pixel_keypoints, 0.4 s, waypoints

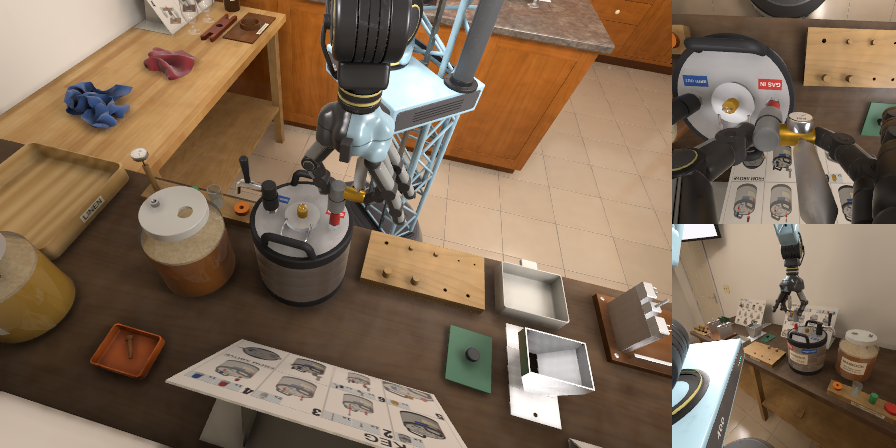R 21 -60 612, -6 61 79, 96 25 -12, 56, tips 0 -41 175, 30 108 170, 0 39 177, -30 99 175. Base. Camera 763, 7 -61 -79

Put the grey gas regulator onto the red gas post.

R517371510494446507527458510t500540485i500500500m500442472r500500500 B500500500
